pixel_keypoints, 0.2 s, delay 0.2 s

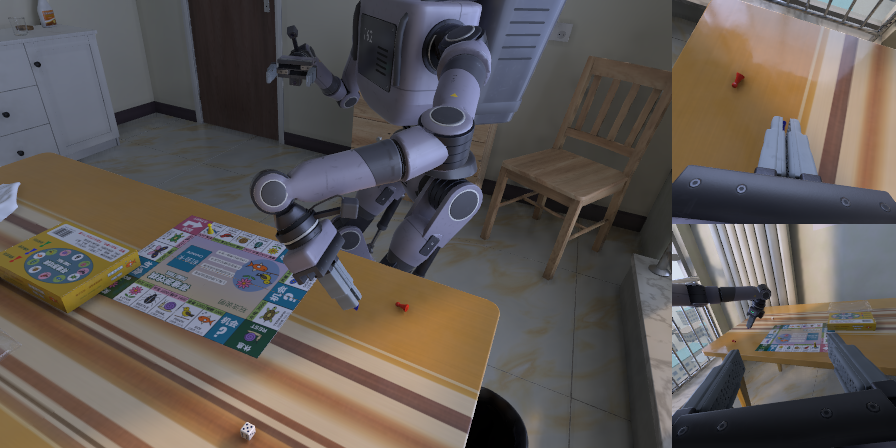R -123 -381 1099, -11 59 -80, -99 -11 6, 94. L 21 117 667, 55 79 27, -34 51 -79, 6. Camera 518, 4 -84 -53

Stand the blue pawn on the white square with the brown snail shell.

L457464538472562578476551568
